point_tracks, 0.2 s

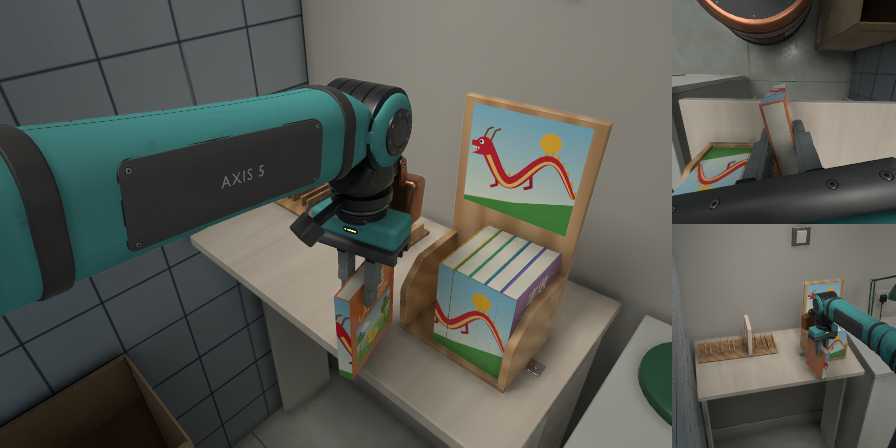R 30 87 583, 1 85 52, -85 -26 45, 22. Base. Camera 1350, -6 -83 -55
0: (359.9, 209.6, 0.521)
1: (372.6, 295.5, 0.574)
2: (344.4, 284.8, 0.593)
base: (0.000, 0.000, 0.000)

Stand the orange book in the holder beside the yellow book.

0: (385.6, 221.5, 0.510)
1: (387.0, 306.6, 0.566)
2: (374.8, 299.2, 0.578)
